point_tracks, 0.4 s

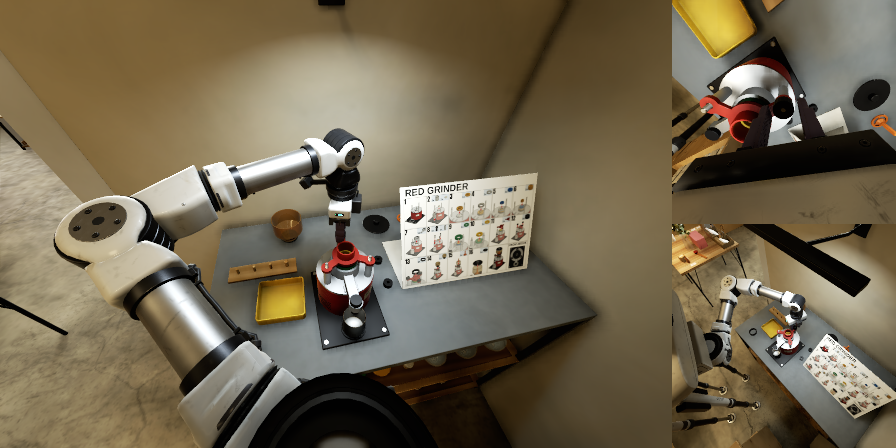R 13 19 610, 0 72 69, 10 -69 72, 37. Base. Head 4 44. Camera 633, 0 -72 -69
0: (340.8, 192.6, 0.527)
1: (338.9, 238.7, 0.590)
2: (340.9, 222.8, 0.631)
base: (0.000, 0.000, 0.000)
head: (0.065, 0.761)

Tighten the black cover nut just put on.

0: (340.4, 192.2, 0.527)
1: (348.1, 235.8, 0.595)
2: (331.7, 224.8, 0.624)
